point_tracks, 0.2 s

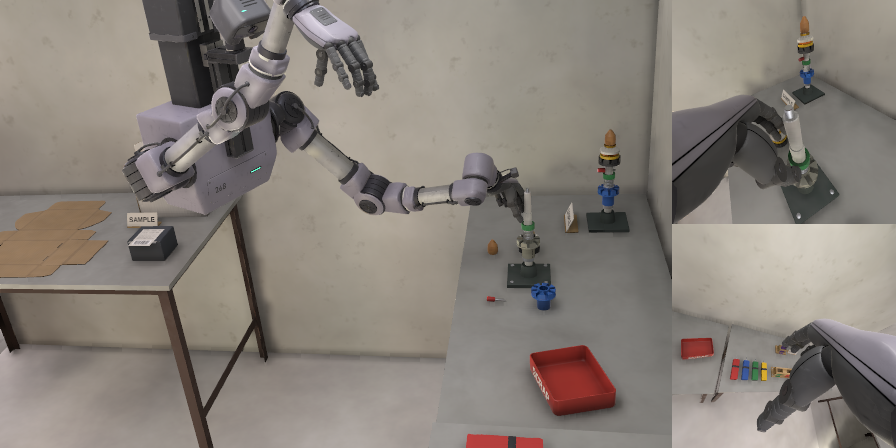R 14 -248 1334, 13 89 44, 76 20 -62, 96, tips 15 -12 123, 26 105 124, 5 106 125, -16 106 122, -40 102 103. L 514 -32 2103, 48 84 25, -37 46 -81, 50, tips 15 -15 124, 23 -79 125, 5 -79 125, -11 -40 66, -27 -38 59. Base. Camera 1912, -13 -89 -44
0: (334.3, 12.8, 1.281)
1: (318.4, 79.2, 1.370)
2: (369.1, 84.7, 1.298)
3: (0.015, -0.012, 0.123)
4: (0.026, 0.105, 0.124)
5: (0.005, 0.106, 0.125)
6: (-0.016, 0.106, 0.122)
7: (-0.040, 0.102, 0.103)
10: (502.3, 174.2, 2.073)
11: (518.6, 217.0, 2.075)
12: (523.0, 205.8, 2.131)
13: (0.015, -0.015, 0.124)
14: (0.023, -0.079, 0.125)
15: (0.005, -0.079, 0.125)
16: (-0.011, -0.040, 0.066)
17: (-0.027, -0.038, 0.059)
base: (0.000, 0.000, 0.000)

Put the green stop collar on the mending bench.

0: (334.2, 12.8, 1.281)
1: (318.2, 79.2, 1.370)
2: (368.9, 84.7, 1.298)
10: (505.6, 181.2, 2.078)
11: (522.4, 222.9, 2.084)
12: (526.3, 213.3, 2.131)
13: (0.015, -0.020, 0.124)
14: (0.023, -0.074, 0.125)
15: (0.005, -0.074, 0.125)
16: (-0.011, -0.040, 0.065)
